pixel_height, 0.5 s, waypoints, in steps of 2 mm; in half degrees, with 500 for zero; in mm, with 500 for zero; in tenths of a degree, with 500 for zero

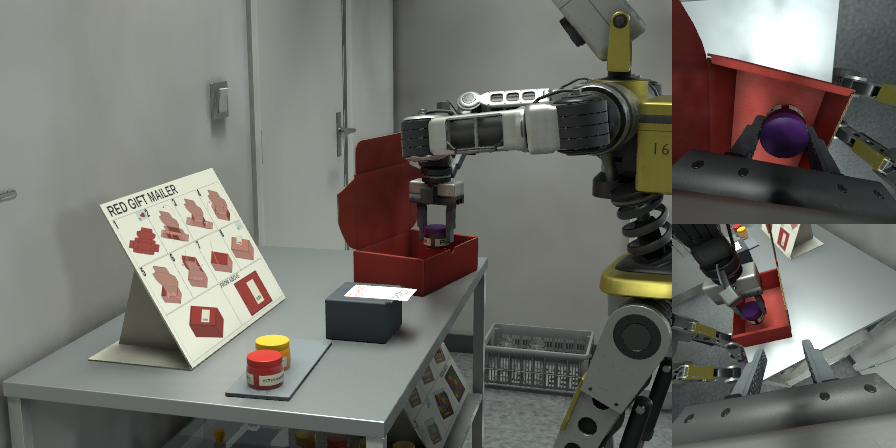R 244 337 2243, -42 67 -62, -83 0 56, 50. L 213 450 2044, 0 100 0, 83 0 -55, 54. Base. Camera 1355, 0 20 98, 100 2 0

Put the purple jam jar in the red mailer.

R440170509 L435259425500499500490 B501500500
